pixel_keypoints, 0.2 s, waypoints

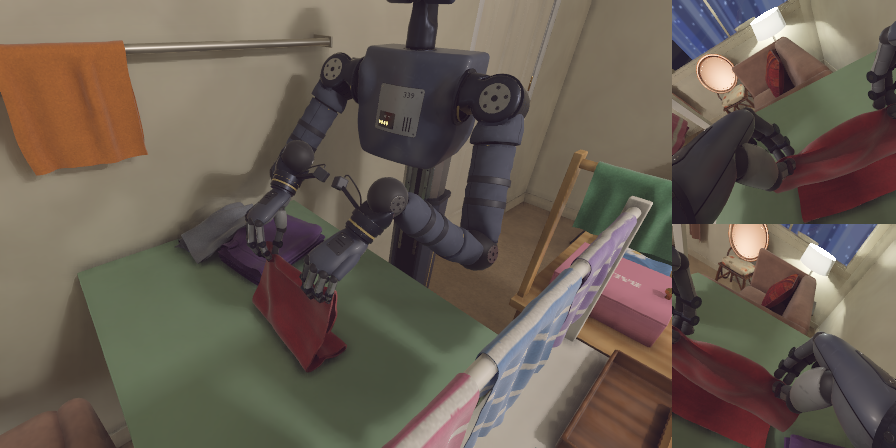R -142 62 772, 5 95 32, -73 25 -64, 2, tips 16 40 123, 21 58 125, 4 57 125, -13 53 122, -28 53 109. L -39 123 680, -24 78 58, 72 -26 64, 1, tips 16 -39 123, 21 -56 125, 5 -55 124, -12 -52 121, -28 -53 110. Base. Camera 1441, 3 -85 -53

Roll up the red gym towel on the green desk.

R437465522448538526443542532t501513495i500491497m500496498r500500500l500500500 L501525528492587531487592537t501487495i500507497m499502499r500500500l500500500 B500500500
